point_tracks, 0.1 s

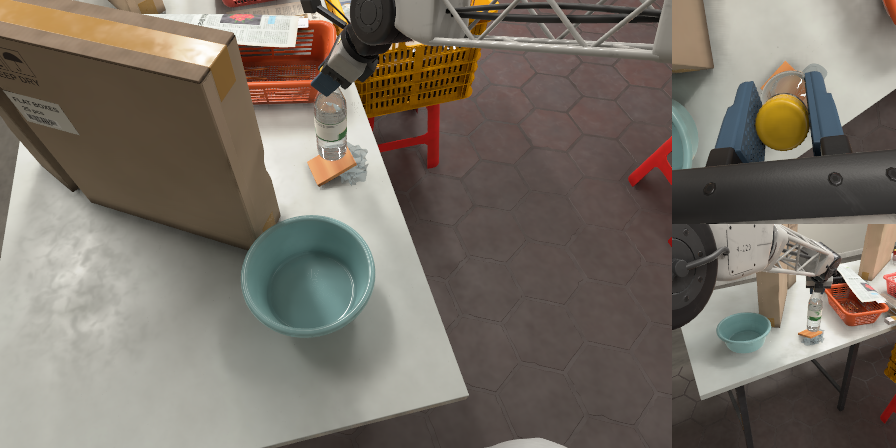R -18 -263 886, -53 30 79, 30 -81 50, 31. Camera 1597, -4 -54 -84
0: (363.5, 37.7, 0.790)
1: (320.8, 86.9, 0.873)
2: (329.5, 68.2, 0.899)

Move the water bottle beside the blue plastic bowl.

0: (363.7, 37.0, 0.789)
1: (323.6, 80.5, 0.879)
2: (327.0, 73.2, 0.890)
